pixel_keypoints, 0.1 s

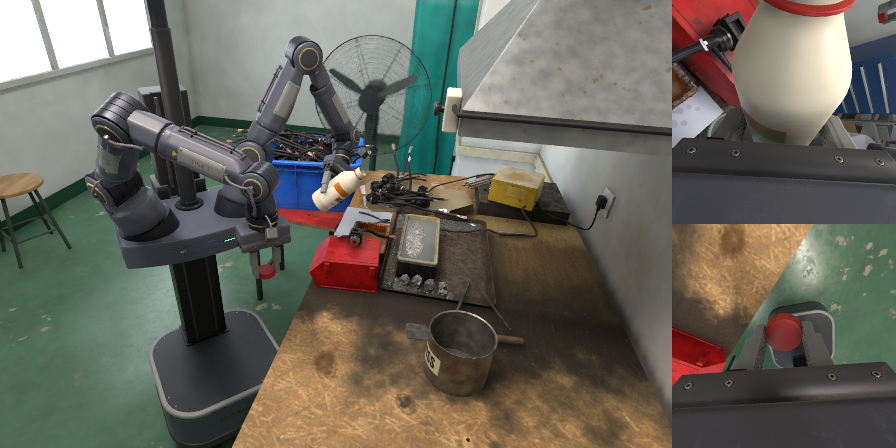R -162 105 988, -3 86 51, -90 20 -40, 38. L -12 -93 1373, -23 91 -34, -63 -41 -66, 70. Camera 1592, 2 -86 -51

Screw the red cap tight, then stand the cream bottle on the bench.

R426500500439563498419570502 L504416535489455538502470537
